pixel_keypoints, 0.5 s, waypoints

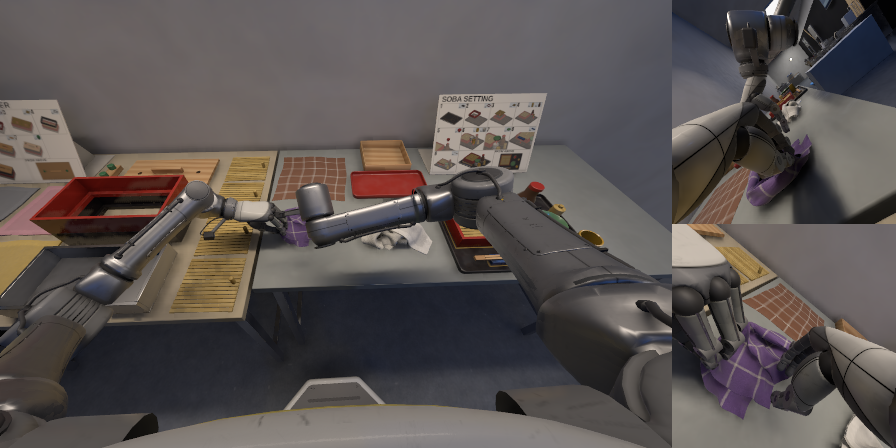R -71 -2 755, 0 64 77, -5 -77 64, 32, tips 15 26 134, 25 74 135, 6 75 135, -11 75 131. L -174 22 738, 46 48 75, -89 30 36, 0, tips 18 -45 134, 24 -57 135, 7 -56 136, -11 -51 132. Base. Head -3 50. Camera 1452, 0 -64 -77

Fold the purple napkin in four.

R474457503477508498477487507t500500500m500501500r500500500 L417479500t503472486i497517492m499510495 B500500500 E500500
